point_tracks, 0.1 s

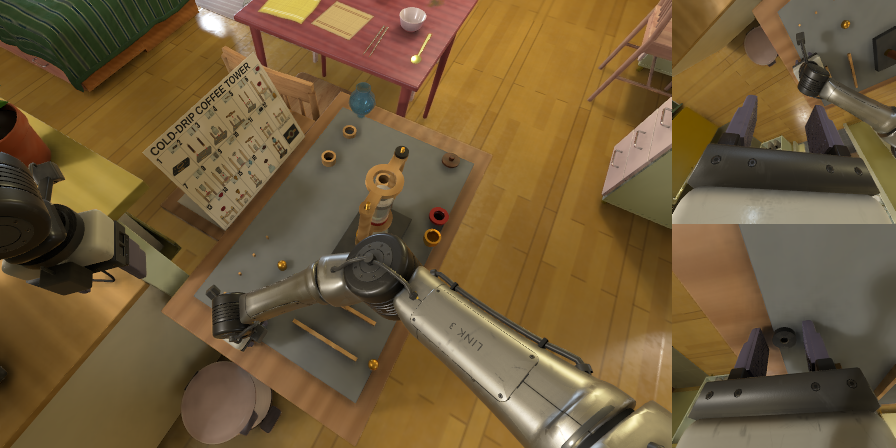R -198 252 786, 0 44 90, 51 -77 38, 44. L -301 61 440, 0 45 89, 96 -25 13, 61. Base. Head -15 63. Camera 837, 0 -45 -89
0: (238.5, 319.7, 0.678)
1: (243.6, 341.0, 0.773)
2: (260.0, 317.1, 0.798)
10: (36.3, 230.3, 0.333)
11: (140.5, 260.8, 0.445)
12: (76.9, 277.3, 0.435)
base: (0.000, 0.000, 0.000)
head: (-0.255, 1.105)

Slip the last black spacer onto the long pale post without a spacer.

0: (238.5, 319.6, 0.678)
1: (246.7, 336.4, 0.778)
2: (256.9, 321.4, 0.793)
head: (-0.252, 1.105)
